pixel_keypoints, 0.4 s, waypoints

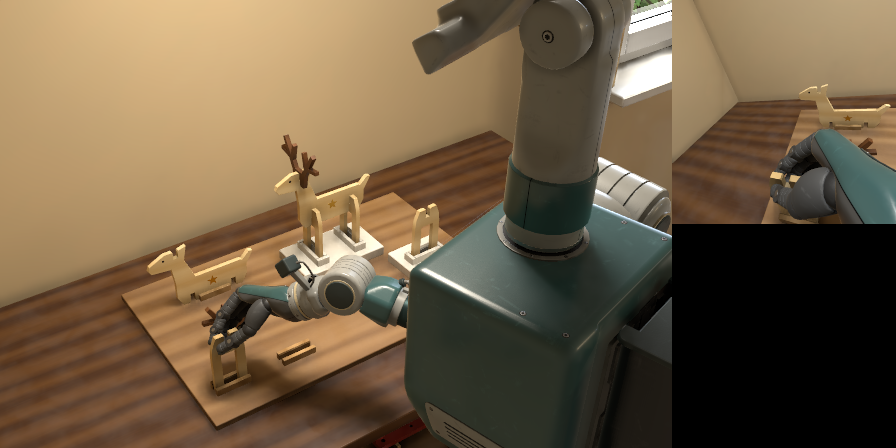R -171 181 1362, -63 77 5, -54 -49 68, 3, tips 17 41 124, 22 59 126, 4 58 125, -12 70 122, -28 72 109. Base. Camera 1035, -1 -82 -58

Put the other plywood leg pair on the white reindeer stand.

R436584498389680499384669497t499520492i500492498m500493497r500500500l500501500 B500500500
